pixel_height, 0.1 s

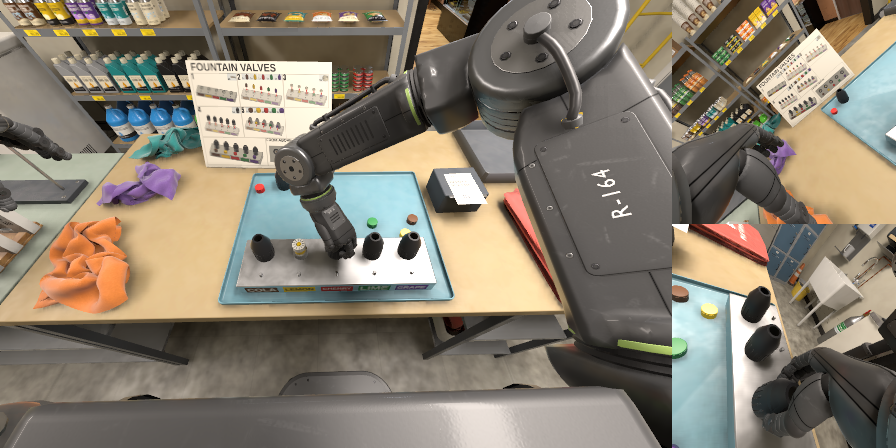R 2 435 276, -11 99 11, 69 15 -71, 38, tips 12 13 105, 20 64 105, 5 64 105, -8 36 47, -18 35 43. L -408 220 245, 0 100 0, 3 0 -100, 81, tips 13 10 103, 18 -89 104, 3 -89 105, -11 -90 102, -24 -88 86. Base. Head -1 53. Camera 527, 0 80 60, 100 0 0

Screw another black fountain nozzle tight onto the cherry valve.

R336243088501512500485t501511499i499495499m500495499r500500500l501499501 L034176307 B500500500
